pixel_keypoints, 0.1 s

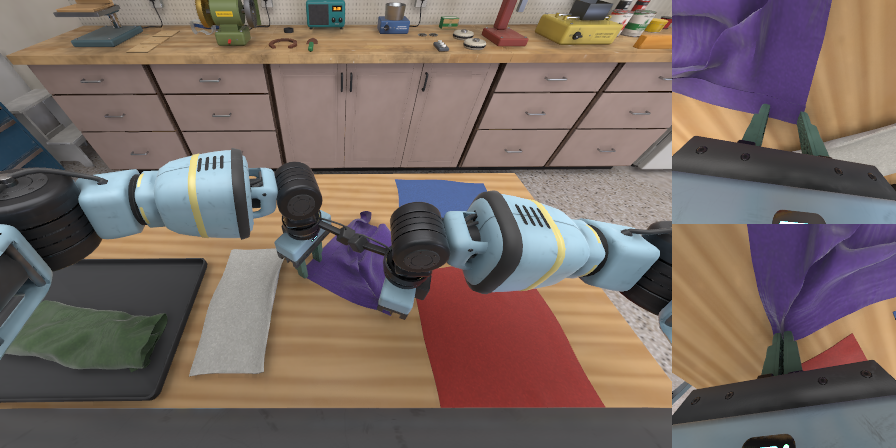R 104 152 499, -2 65 76, 35 -71 61, 3. L -56 88 565, 3 67 74, -57 62 -54, 40. Base. Head 0 49. Camera 1356, 0 -66 -75

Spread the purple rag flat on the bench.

R566569500551626497554606504 L467506506 B500500500
